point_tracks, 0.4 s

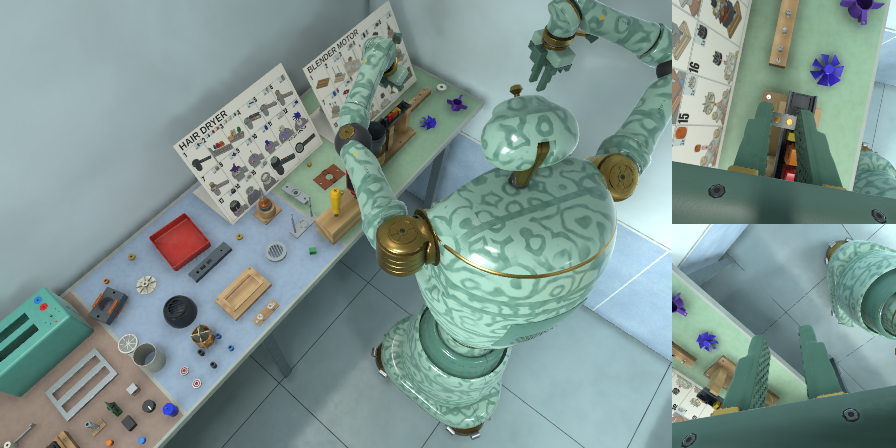R 520 -367 1196, 4 51 86, 32 81 -49, 25. L 186 -429 1430, 34 14 93, 75 55 -36, 20. Base. Camera 2029, -4 -50 -86
0: (554.1, 41.5, 1.092)
1: (532.2, 75.0, 1.207)
2: (541.5, 86.6, 1.185)
10: (386.0, 66.3, 1.319)
11: (400.4, 86.9, 1.423)
12: (390.1, 81.2, 1.438)
base: (0.000, 0.000, 0.000)

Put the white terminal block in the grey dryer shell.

0: (554.1, 41.5, 1.092)
1: (532.2, 75.0, 1.207)
2: (541.6, 86.6, 1.185)
10: (385.3, 69.1, 1.327)
11: (399.1, 89.1, 1.432)
12: (389.8, 84.0, 1.445)
